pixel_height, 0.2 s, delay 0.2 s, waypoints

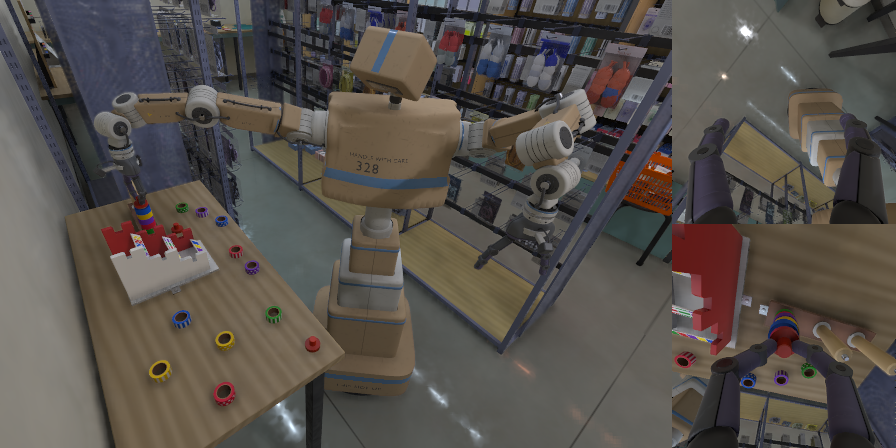R -597 607 905, 0 100 0, -78 0 62, 16, tips 0 -16 146, 0 16 147. L 437 537 572, 0 100 0, -100 0 8, 126, tips 0 75 146, 0 -74 147. Base. Camera 772, 3 60 80, 100 -5 0

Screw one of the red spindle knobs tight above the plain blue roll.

R139199159500537500485t500520490i500471485 L511267234500500500500 B500500500
